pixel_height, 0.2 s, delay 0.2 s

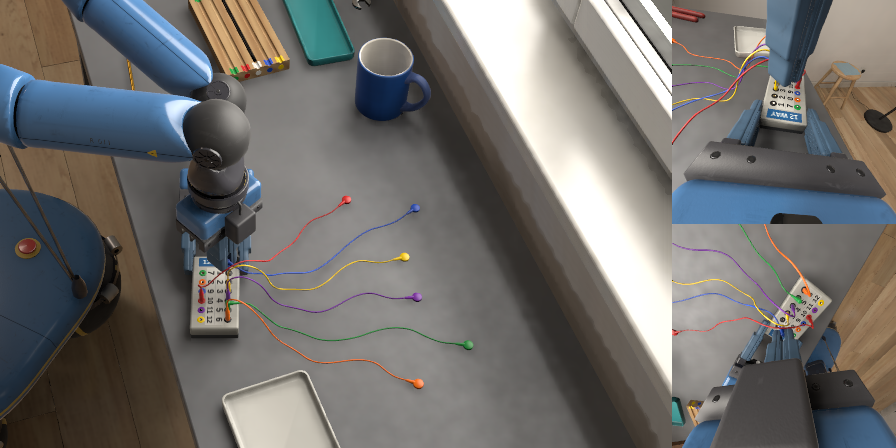R -76 1130 809, 0 100 0, -68 0 -73, 5. L -86 1184 834, 4 38 -92, -100 0 -4, 60. Camera 1205, 5 79 61, 100 -6 0

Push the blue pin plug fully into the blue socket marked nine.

R206251093500512500496 L215267012503500500490
